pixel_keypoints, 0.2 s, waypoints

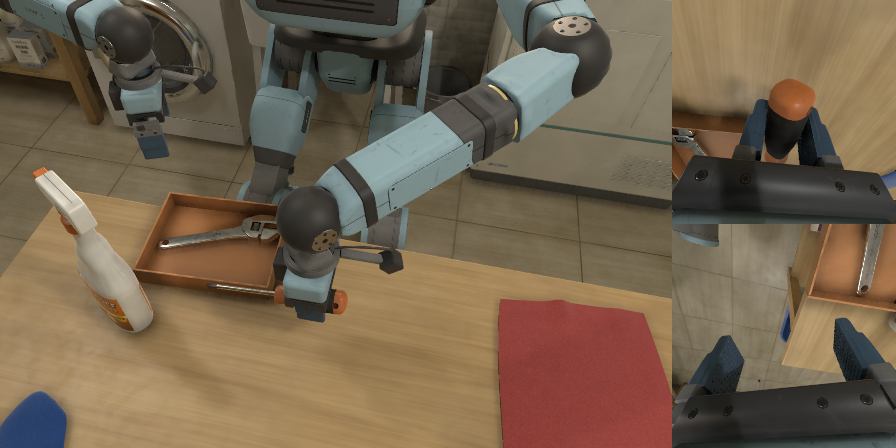R -297 -156 907, 0 64 77, 19 76 -62, 94. L -30 105 761, 0 64 77, -20 76 -62, 33. Camera 748, 0 -64 -77

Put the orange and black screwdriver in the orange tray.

R300266500 L446497534451585544454568517
